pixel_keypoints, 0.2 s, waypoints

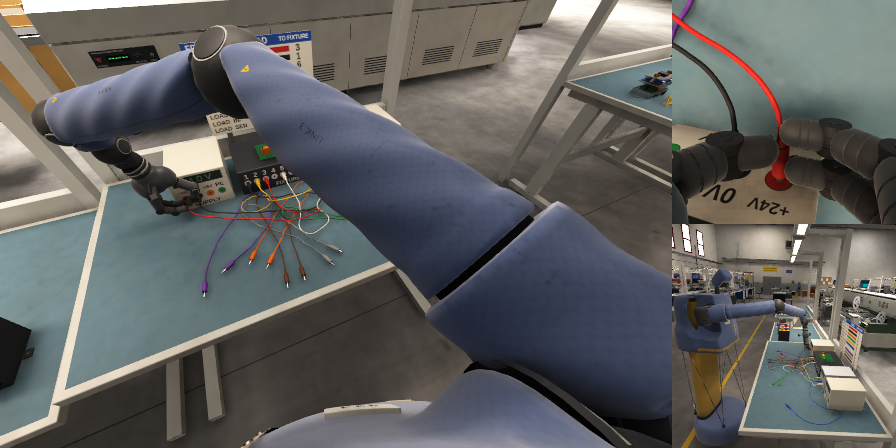R -486 -60 845, 18 45 87, -89 46 -6, 2, tips 0 -15 160, 15 6 161, -15 12 161. Base. Head -15 48. Camera 640, 0 -67 -75

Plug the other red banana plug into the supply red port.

R323436505352468503349470504t500520487i500484490m500483490 B500500500 E501500
